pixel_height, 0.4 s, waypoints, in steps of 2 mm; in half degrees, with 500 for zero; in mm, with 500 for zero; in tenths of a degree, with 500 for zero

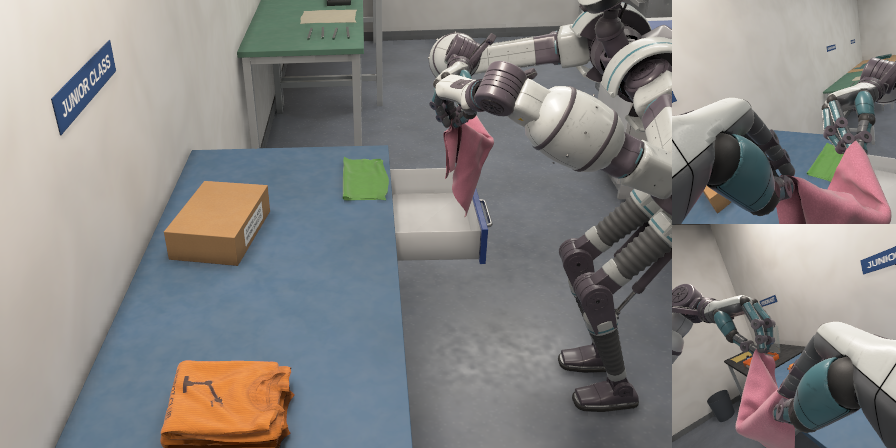R 296 704 1722, 27 55 -79, -83 -29 -48, 0, tips 20 50 154, 25 65 155, 6 61 154. L 244 663 1575, 1 87 49, 66 36 -66, 0, tips 21 -51 151, 29 -68 154, 6 -65 152. Base. Camera 1892, -2 51 86, 100 4 0

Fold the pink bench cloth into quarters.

R451099605517520511500t505529488i503480491m500492496 L452130600505490493500t503481492i500515494m500504498
